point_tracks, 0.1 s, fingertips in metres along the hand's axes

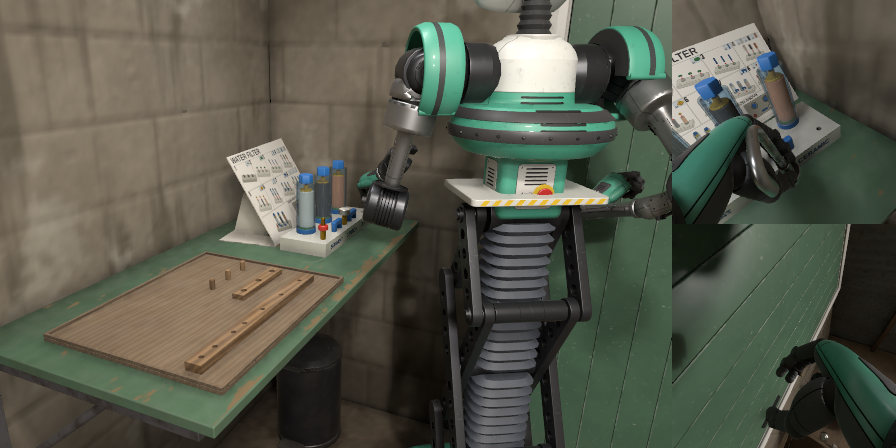R 754 -71 1324, 89 27 38, 35 -92 -18, 39, tips 15 20 124, 24 73 125, 6 74 125, -10 40 66, -21 39 59. L 124 -76 1644, 11 75 65, 77 35 -54, 8, tips 15 -35 124, 23 -57 125, 6 -60 125, -10 -43 56, -22 -42 51. Base. Camera 542, 1 -95 -30
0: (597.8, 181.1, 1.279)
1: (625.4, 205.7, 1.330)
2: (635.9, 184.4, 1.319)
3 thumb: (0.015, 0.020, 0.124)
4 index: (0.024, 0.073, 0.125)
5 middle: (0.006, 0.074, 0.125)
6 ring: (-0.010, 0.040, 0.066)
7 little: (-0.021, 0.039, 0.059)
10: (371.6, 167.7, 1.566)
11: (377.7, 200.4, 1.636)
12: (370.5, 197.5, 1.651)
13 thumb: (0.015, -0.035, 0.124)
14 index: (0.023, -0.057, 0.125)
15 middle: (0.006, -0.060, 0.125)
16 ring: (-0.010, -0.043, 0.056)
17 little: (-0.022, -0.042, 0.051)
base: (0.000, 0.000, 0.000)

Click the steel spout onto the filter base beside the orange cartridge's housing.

0: (597.9, 181.1, 1.279)
1: (625.4, 205.8, 1.330)
2: (636.0, 184.4, 1.319)
3 thumb: (0.015, 0.019, 0.124)
5 middle: (0.006, 0.073, 0.125)
7 little: (-0.021, 0.039, 0.058)
10: (370.9, 164.4, 1.617)
11: (374.5, 195.6, 1.691)
12: (369.3, 193.8, 1.700)
13 thumb: (0.016, -0.052, 0.118)
14 index: (0.022, -0.050, 0.122)
15 middle: (0.006, -0.051, 0.121)
base: (0.000, 0.000, -0.001)
